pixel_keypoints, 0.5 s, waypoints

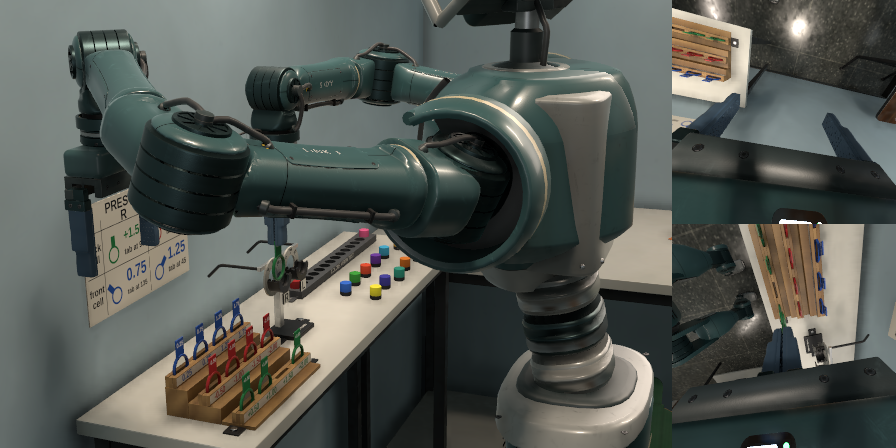R -83 17 1421, 1 96 26, -93 -9 37, 1. L -239 28 1107, 2 96 27, -38 26 -89, 110. Base. Camera 614, -2 -96 -27

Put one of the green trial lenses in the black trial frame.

R438369598444482597435481595 L276377500
